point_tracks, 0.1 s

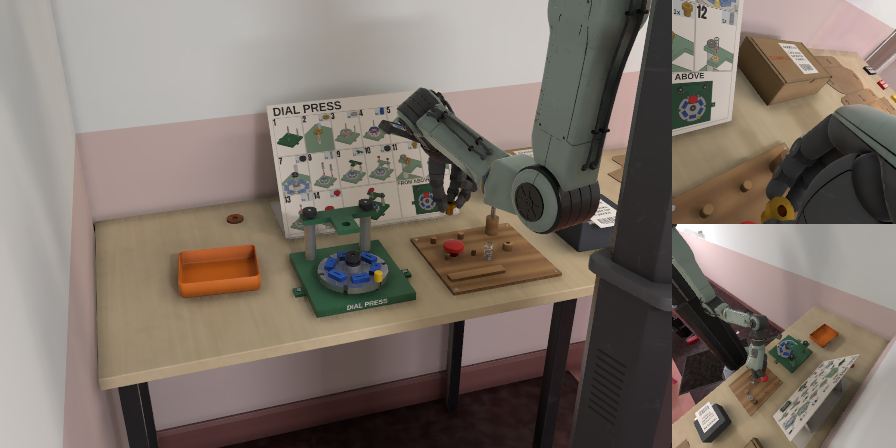R 233 -48 1522, 2 88 48, 73 -34 60, 17, tips 20 38 148, 30 72 150, 8 75 150, -13 51 68. Base. Camera 1588, -1 -88 -47
0: (451.6, 145.9, 1.464)
1: (442.5, 202.8, 1.511)
2: (453.9, 197.0, 1.532)
3: (0.020, 0.038, 0.148)
4: (0.030, 0.072, 0.150)
5: (0.008, 0.075, 0.150)
6: (-0.013, 0.051, 0.068)
base: (0.000, 0.000, 0.000)

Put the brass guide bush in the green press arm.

0: (429.2, 142.0, 1.445)
1: (423.5, 199.0, 1.494)
2: (429.1, 195.2, 1.509)
3: (0.021, 0.054, 0.143)
4: (0.029, 0.065, 0.147)
5: (0.007, 0.065, 0.146)
6: (-0.013, 0.052, 0.068)
